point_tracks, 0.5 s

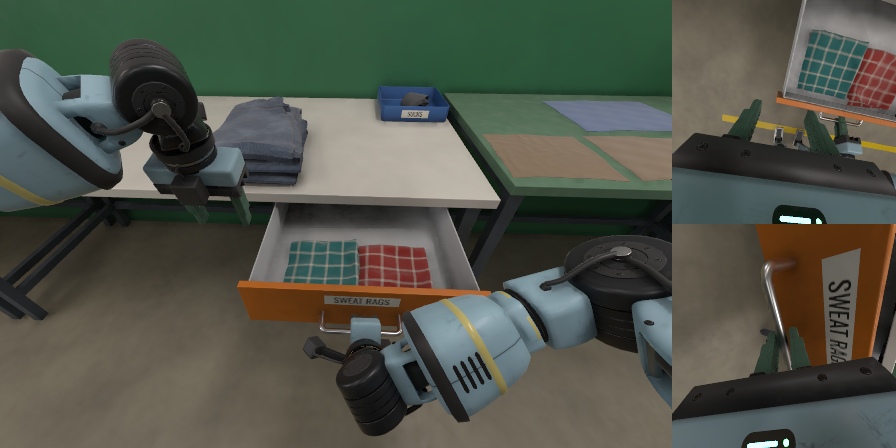R 50 217 554, 3 3 100, 3 -100 3, 15. L -182 -13 442, 0 59 81, 100 4 -3, 60. Base. Head 0 42. Camera 1234, 0 -74 -67
0: (364.5, 357.2, 0.434)
1: (359.6, 339.0, 0.553)
2: (360.0, 321.3, 0.554)
10: (191.1, 156.5, 0.346)
11: (247.2, 216.0, 0.441)
12: (198.2, 214.0, 0.444)
base: (0.000, 0.000, 0.000)
head: (0.000, 0.733)

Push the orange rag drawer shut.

0: (364.7, 352.1, 0.440)
1: (359.8, 333.4, 0.559)
2: (360.1, 319.6, 0.560)
10: (191.1, 156.5, 0.346)
11: (247.1, 216.0, 0.441)
12: (198.4, 214.0, 0.444)
head: (-0.003, 0.732)
